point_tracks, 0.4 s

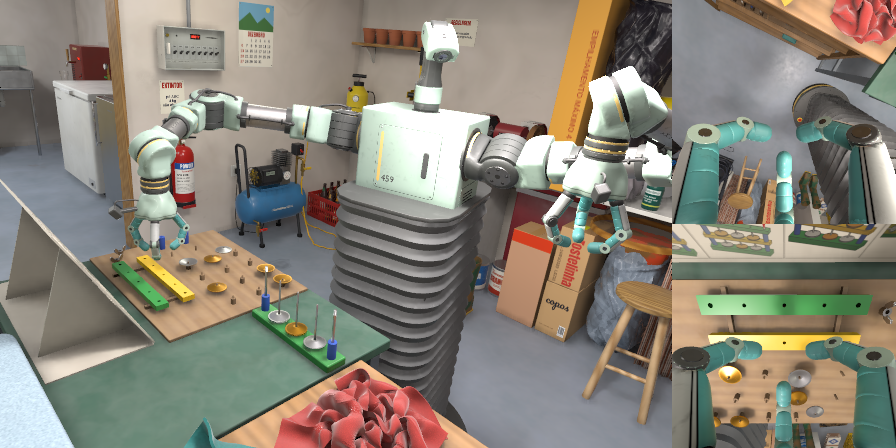R -413 64 1123, -8 93 36, -23 -37 90, 53, tips 0 -35 137, 30 17 136, -30 17 136. L 399 37 794, -7 93 36, -99 -3 -13, 31, tips 0 23 132, 20 -12 133, -20 -12 133. Base. Camera 1410, 8 -93 -36
0: (154.9, 201.9, 1.080)
1: (156.3, 257.3, 1.090)
2: (159.4, 244.1, 1.156)
3: (0.000, -0.035, 0.137)
4: (0.030, 0.017, 0.136)
5: (-0.030, 0.017, 0.136)
10: (596.2, 175.2, 0.751)
11: (562.5, 245.1, 0.791)
12: (590.8, 245.7, 0.798)
13: (0.000, 0.023, 0.132)
14: (0.020, -0.012, 0.133)
15: (-0.020, -0.012, 0.133)
base: (0.000, 0.000, 0.000)

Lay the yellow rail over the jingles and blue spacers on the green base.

0: (156.8, 224.7, 1.100)
1: (158.2, 278.9, 1.110)
2: (161.1, 264.6, 1.177)
5: (-0.031, 0.017, 0.136)
10: (596.3, 175.2, 0.751)
11: (562.4, 245.1, 0.791)
12: (590.9, 245.7, 0.798)
